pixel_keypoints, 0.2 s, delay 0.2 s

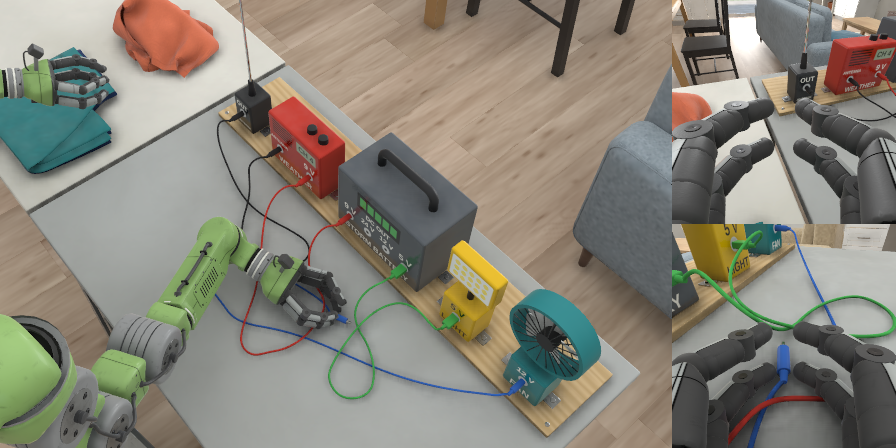R -5 165 1472, 85 53 -3, -47 73 -49, 15, tips 18 -16 146, 18 15 146, -18 15 146, -18 -15 146. L -485 -294 1586, 91 -10 41, 33 77 -54, 15, tips 18 16 147, 18 -16 147, -18 -16 146, -18 16 147. Base. Camera 1331, 0 -57 -82

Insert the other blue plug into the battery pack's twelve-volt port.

R441577502499615502490637502t500500501i500501500m500502501r500497501 L203288500266295499264275501t500500500i500500500m500500500r500500500 B500500500
